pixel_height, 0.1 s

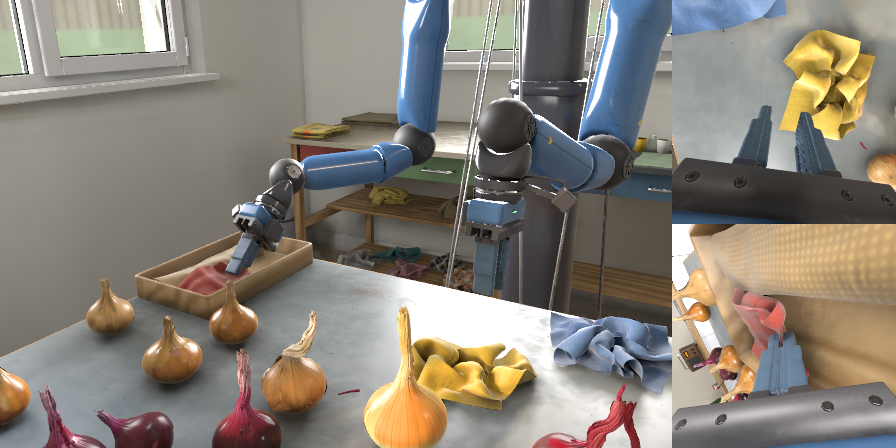R -204 419 1024, -42 64 -64, 36 77 53, 2. L 208 349 774, -9 99 -11, -59 -14 -79, 28. Base. Camera 452, -1 31 95, 100 3 0

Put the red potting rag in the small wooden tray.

R235269033500500500515 L488282103 B500500500
